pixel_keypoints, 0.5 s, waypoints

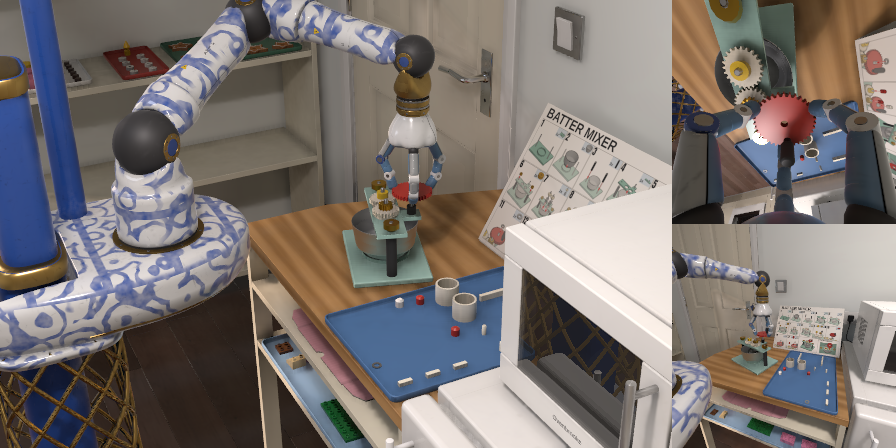R 140 -69 1856, 2 89 46, 86 22 -46, 63, tips 0 -39 146, 35 20 147, -34 20 146. Base. Camera 1753, -4 -89 -45

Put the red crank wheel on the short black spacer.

R575357507557441506590452510t500511498i486492496m514491496 B500500500
